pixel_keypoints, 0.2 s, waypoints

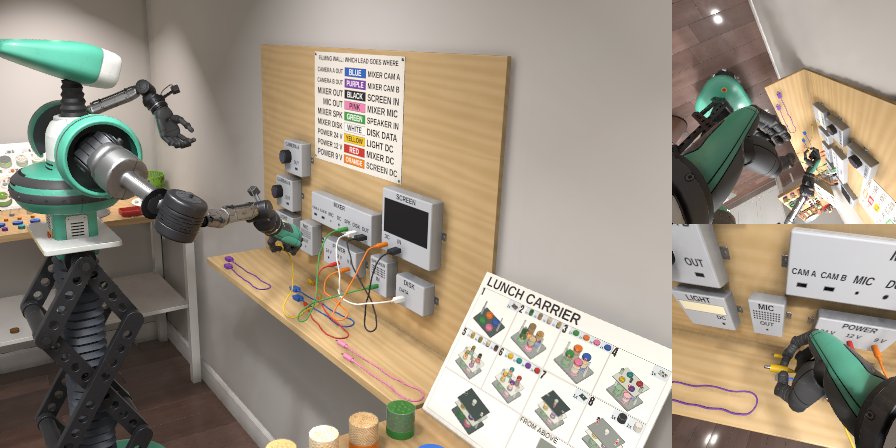R -151 78 1937, -20 69 70, 92 -11 38, 0, tips 17 35 107, 21 55 108, 7 45 62, -11 43 55, -22 42 50. L -468 -288 2187, 78 36 -51, 6 -85 -52, 20, tips 15 -29 124, 21 -64 125, 4 -65 125, -12 -65 122, -28 -67 109. Base. Camera 737, 1 -96 -28

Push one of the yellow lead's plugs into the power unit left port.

R452497497445540500449539497t503513493i500488493m500499500r501500500l500500500 L331350500355355499355376501t500500500i500500500m500500500r500500500l500500500 B500500500
